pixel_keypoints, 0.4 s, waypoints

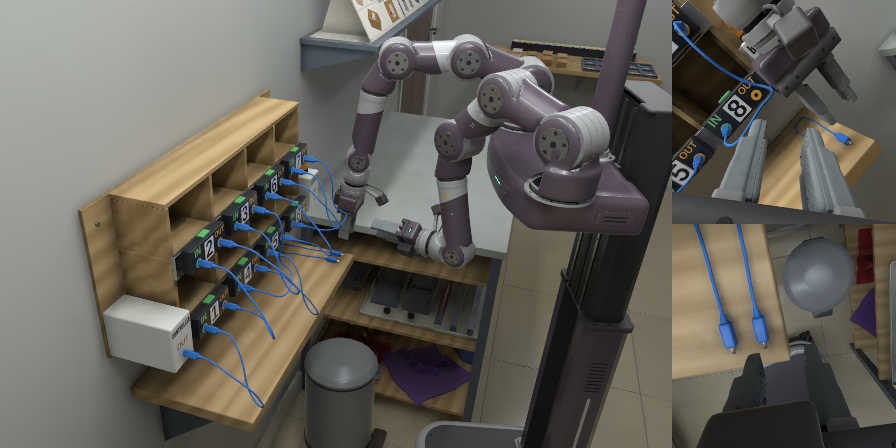R 29 19 1686, -14 86 49, 33 -42 84, 34. L 112 11 1551, -80 -24 55, 37 52 77, 30. Base. Camera 902, 3 -87 -48

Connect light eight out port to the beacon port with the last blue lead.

R509463490504528490510515490 L583523501545512500539498500 B500499500
